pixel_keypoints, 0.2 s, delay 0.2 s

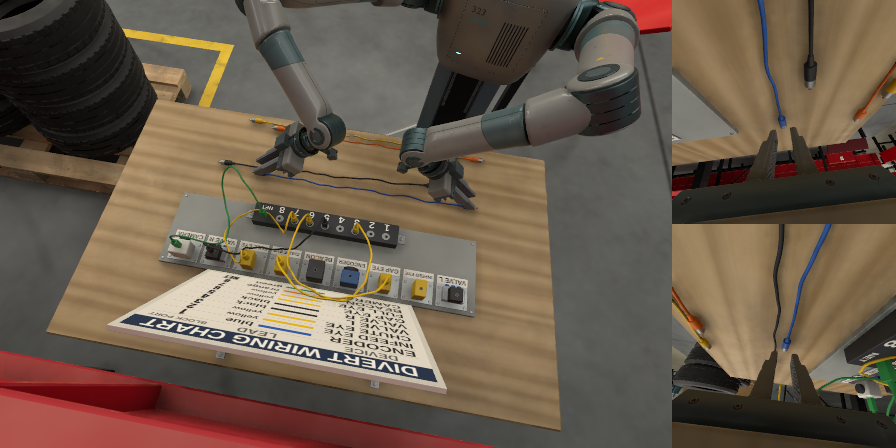R -207 -159 1013, -72 19 67, -13 91 -40, 24. L 356 -64 986, 67 41 61, 18 -90 40, 24. Base. Camera 1773, 2 -40 -92

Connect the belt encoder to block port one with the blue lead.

R453391501426402501422422501 L610430501632452501631473501 B500500500
